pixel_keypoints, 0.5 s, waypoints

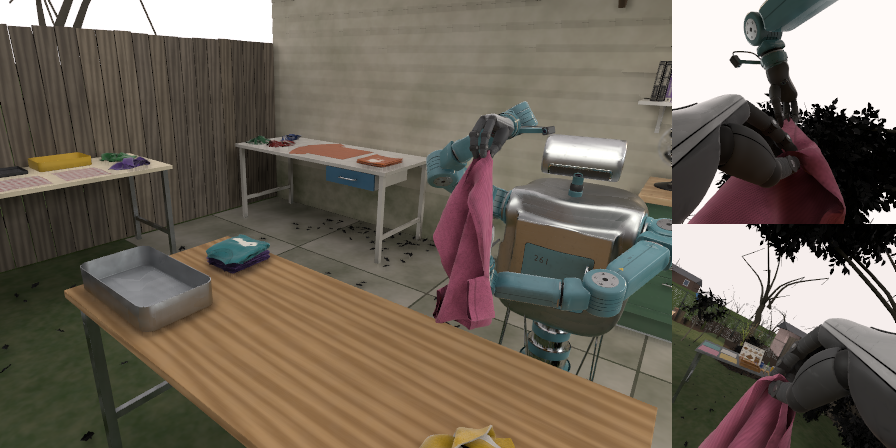R 324 -151 954, -41 85 -33, -64 -52 -56, 0, tips 15 41 122, 21 56 124, 4 56 124. L 307 -3 1062, -76 -36 -55, -55 80 23, 0, tips 16 -42 123, 21 -57 125, 4 -56 124. Base. Camera 1576, 2 -94 -34

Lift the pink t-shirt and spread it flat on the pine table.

R653334511640402514635391510t501506498i500494498m500499500 L680496494644492506648482504t500492497i500507498m500502500
